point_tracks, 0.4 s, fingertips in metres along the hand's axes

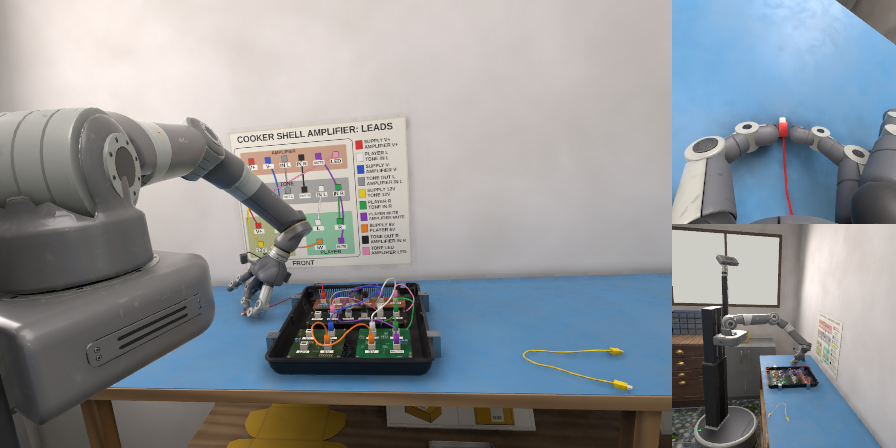R -255 251 1060, -49 87 -2, -46 -24 86, 12, tips 0 -19 158, 30 124 157, 0 17 160, -30 125 157. Base. Camera 437, -8 -98 -19
0: (266.6, 273.9, 1.062)
1: (247.5, 313.1, 1.046)
2: (244.7, 308.2, 1.073)
3 thumb: (0.000, -0.019, 0.158)
4 index: (0.030, 0.124, 0.157)
5 middle: (0.000, 0.017, 0.160)
6 ring: (-0.030, 0.125, 0.157)
base: (0.000, 0.000, 0.000)

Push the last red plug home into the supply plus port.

0: (266.6, 274.0, 1.062)
1: (247.0, 312.4, 1.050)
2: (245.1, 309.0, 1.069)
3 thumb: (0.000, -0.014, 0.158)
4 index: (0.030, 0.125, 0.157)
5 middle: (0.000, 0.012, 0.160)
6 ring: (-0.030, 0.124, 0.158)
